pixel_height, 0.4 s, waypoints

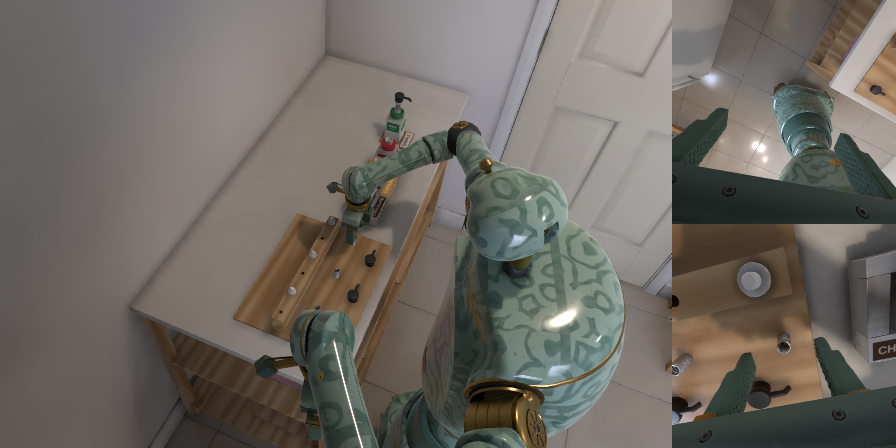R 90 1232 977, 0 100 -1, 39 0 92, 61. L 2 884 348, 0 100 0, 15 0 99, 110. Base. Camera 1292, 2 77 63, 100 -3 0

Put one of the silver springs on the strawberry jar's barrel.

R353235041500500500476 L321397408 B500500500
